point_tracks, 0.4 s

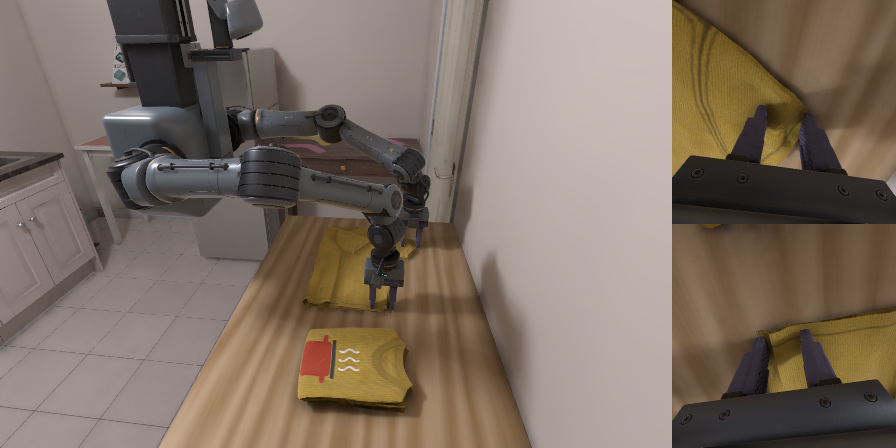R 119 203 906, 1 88 47, -99 -5 12, 38. L 247 61 1166, 2 88 47, 99 5 -12, 38. Base. Camera 624, -2 -88 -47
0: (383.6, 263.3, 0.850)
1: (392.4, 302.7, 0.903)
2: (369.9, 300.9, 0.910)
10: (412.4, 208.9, 1.109)
11: (418.3, 241.9, 1.162)
12: (400.4, 241.0, 1.170)
base: (0.000, 0.000, 0.000)

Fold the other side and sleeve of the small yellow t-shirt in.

0: (383.0, 263.9, 0.851)
1: (390.4, 303.1, 0.904)
2: (370.9, 301.6, 0.910)
10: (412.1, 209.5, 1.110)
11: (416.9, 242.4, 1.164)
12: (400.9, 241.5, 1.170)
